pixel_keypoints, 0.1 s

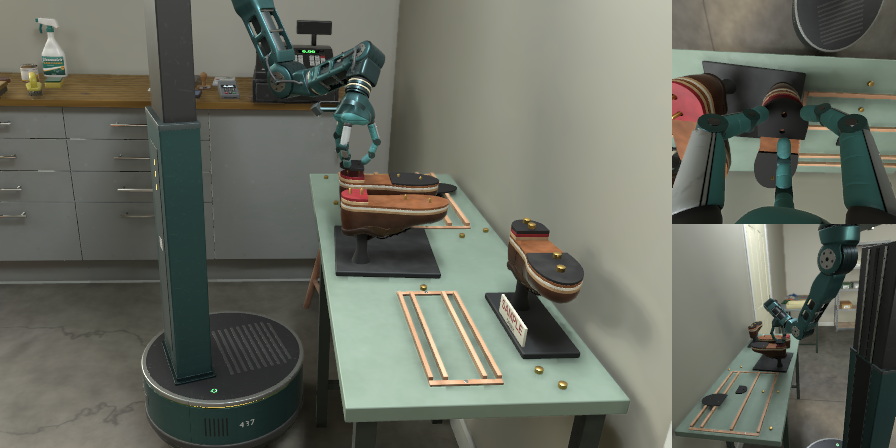R 39 -160 1531, -5 92 40, 38 -35 86, 45, tips 0 -30 152, 27 16 153, -27 15 152. Base. Camera 657, 3 -92 -39

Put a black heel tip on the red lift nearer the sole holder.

R518333502511409506519401498t500508497i488493496m510494496 B500500500
